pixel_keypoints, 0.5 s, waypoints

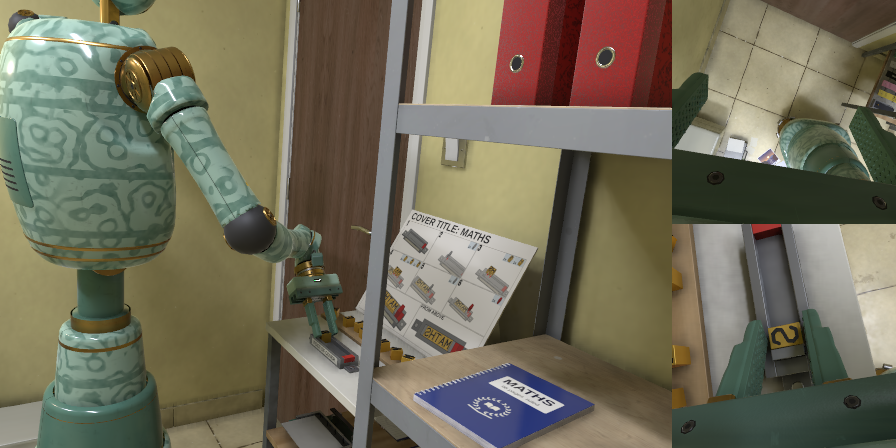R -23 229 1148, 26 88 -40, -87 3 -49, 29. L -508 -339 1635, 28 86 43, 63 17 -76, 110. Base. Camera 481, 7 -98 -19

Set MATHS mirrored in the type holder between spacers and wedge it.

R475565495498638496481642497 L318277500 B500500500
